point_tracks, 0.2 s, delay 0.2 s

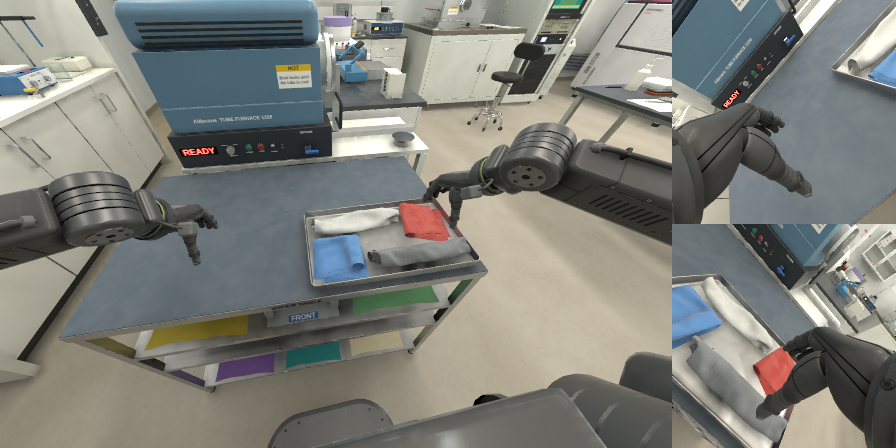R 228 -31 493, 0 69 72, -32 -68 66, 80, tips 13 -7 104, 18 86 105, 3 86 105, -11 86 102, -23 82 89. L -267 34 457, 0 69 72, 5 72 -69, 80, tips 13 7 104, 17 -85 105, 3 -85 105, -11 -85 102, -23 -85 87. Base. Camera 505, 0 -69 -72
0: (461.1, 159.9, 0.406)
1: (453.9, 224.3, 0.460)
2: (425.6, 195.1, 0.526)
3: (0.013, -0.007, 0.104)
4: (0.018, 0.086, 0.105)
5: (0.003, 0.086, 0.105)
6: (-0.011, 0.086, 0.102)
7: (-0.023, 0.082, 0.089)
10: (173.1, 193.6, 0.370)
11: (194.5, 260.4, 0.422)
12: (212.2, 222.3, 0.491)
13: (0.013, 0.007, 0.104)
14: (0.017, -0.085, 0.105)
15: (0.003, -0.085, 0.105)
16: (-0.011, -0.085, 0.102)
17: (-0.023, -0.085, 0.087)
base: (0.000, 0.000, 0.000)

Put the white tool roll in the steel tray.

done
